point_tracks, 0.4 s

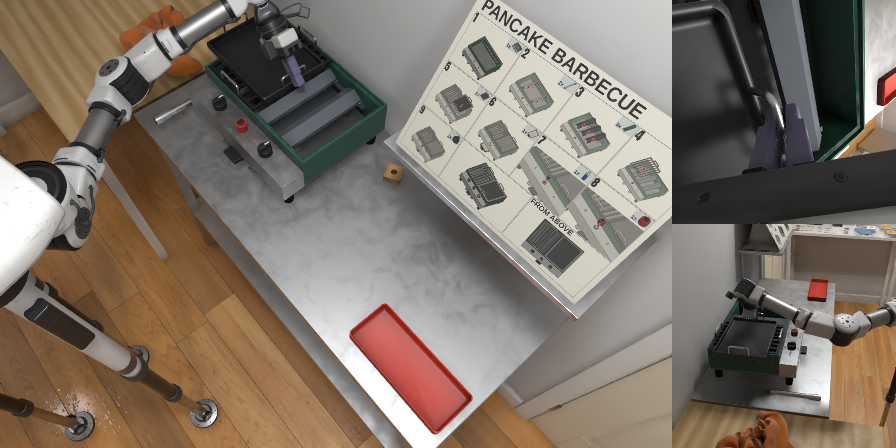R -93 -350 1275, 40 79 47, 51 24 -83, 6. Base. Camera 1133, 0 -47 -88
0: (274.8, 32.5, 1.219)
1: (294.6, 79.6, 1.286)
2: (299.3, 79.7, 1.265)
base: (0.000, 0.000, 0.000)

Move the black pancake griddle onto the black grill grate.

0: (273.3, 34.4, 1.232)
1: (296.4, 81.2, 1.284)
2: (299.7, 80.2, 1.266)
